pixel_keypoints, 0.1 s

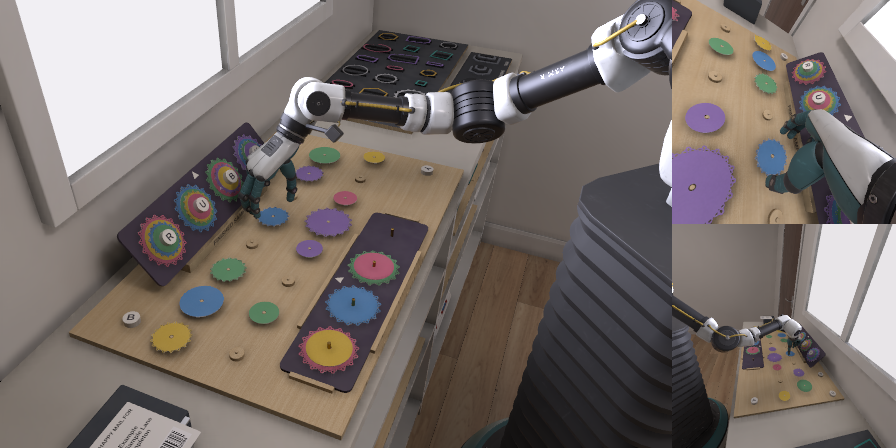R -127 -42 1201, -3 80 60, -79 35 -50, 69, tips 15 4 124, 23 88 126, 6 89 125, -10 40 66, -22 39 59. Base. Camera 756, 2 -79 -61

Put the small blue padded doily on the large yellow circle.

R434401509455466510416490508t500500500i500500500m500500500r500500500l500500500 B500500500
